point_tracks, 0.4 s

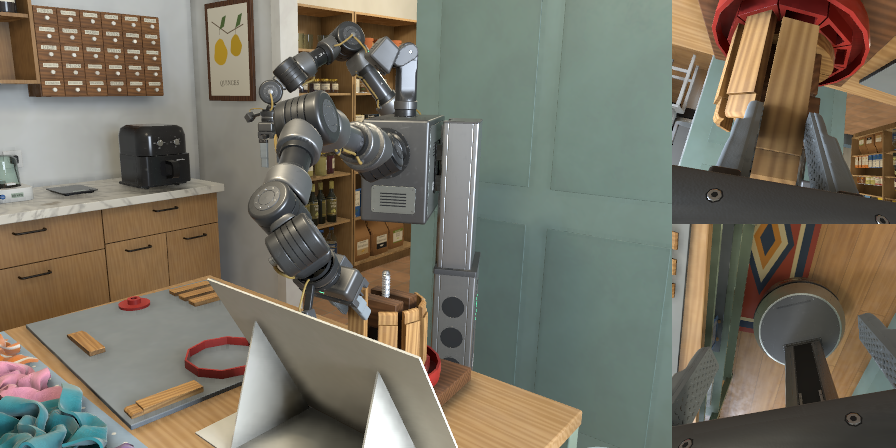R -195 -194 1781, 0 97 23, 28 -22 93, 110. L 31 148 1000, 43 56 71, -80 -14 59, 33. Base. Camera 563, 0 -97 -22
0: (270.8, 120.7, 1.754)
1: (263.4, 162.6, 1.720)
2: (279.6, 157.8, 1.842)
10: (322.3, 273.6, 0.915)
11: (340.6, 304.7, 1.015)
12: (365.5, 311.6, 0.984)
base: (0.000, 0.000, 0.000)

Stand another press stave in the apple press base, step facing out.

0: (270.9, 120.7, 1.754)
1: (263.4, 162.6, 1.720)
2: (279.6, 157.8, 1.841)
10: (324.0, 275.4, 0.919)
11: (349.6, 308.3, 1.010)
12: (359.0, 310.9, 0.998)
